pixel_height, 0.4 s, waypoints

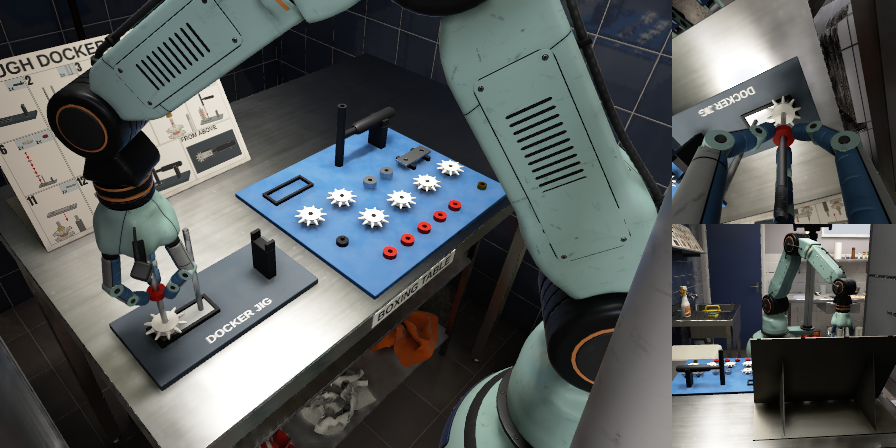R -213 492 444, 1 100 0, -99 1 15, 20, tips 0 -19 146, 15 9 146, -15 9 146. Base. Camera 598, 3 65 76, 100 -4 0

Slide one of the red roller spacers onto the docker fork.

R155292095500500501486t500503499i496498498m504498498 B500500500
